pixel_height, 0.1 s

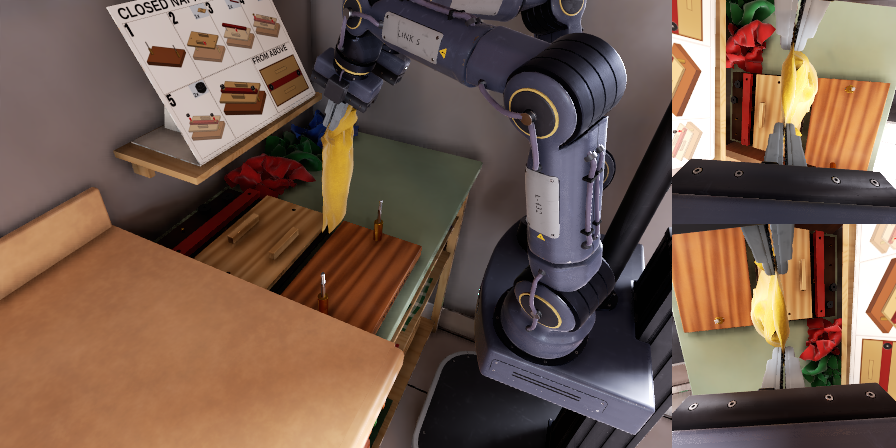R 46 356 870, -40 92 3, -83 -37 42, 3. L -3 356 775, -26 92 29, 83 37 -42, 2. Base. Camera 680, 1 61 79, 100 -1 0

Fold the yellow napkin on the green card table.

R362094324501500501502 L339113324501500501503 B500500500
